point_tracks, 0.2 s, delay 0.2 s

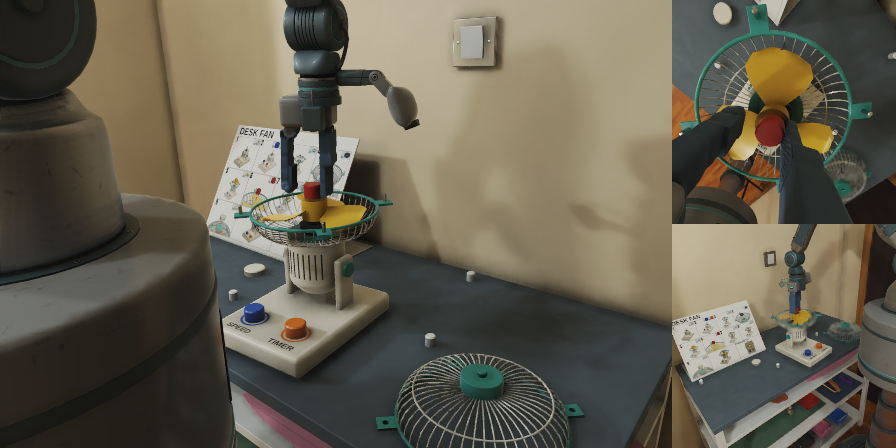R -22 -59 850, 3 95 32, 97 5 -24, 46. Base. Camera 464, -4 -94 -33
0: (318.6, 112.5, 0.811)
1: (302.2, 186.2, 0.858)
2: (341.0, 187.7, 0.842)
base: (0.000, 0.000, 0.000)

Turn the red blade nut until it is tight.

0: (321.3, 111.9, 0.820)
1: (304.2, 187.4, 0.851)
2: (343.1, 184.0, 0.866)
